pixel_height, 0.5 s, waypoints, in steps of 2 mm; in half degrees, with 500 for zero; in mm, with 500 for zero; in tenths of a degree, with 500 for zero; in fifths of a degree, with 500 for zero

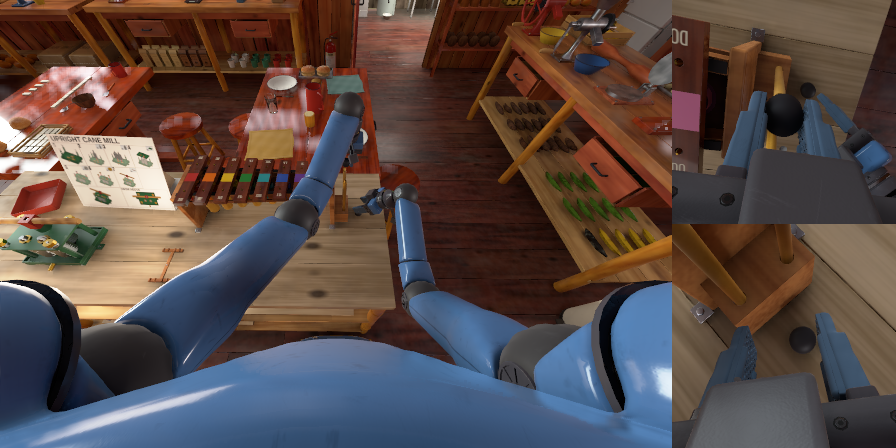R 97 713 547, -55 74 40, 55 -3 83, 49. L 34 541 603, 0 98 21, 100 0 -1, 28. Base. Head 0 57. Camera 1604, 0 84 54, 100 0 0

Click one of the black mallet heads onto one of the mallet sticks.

R362205435479495474500 L345161532500500500474 B500500500
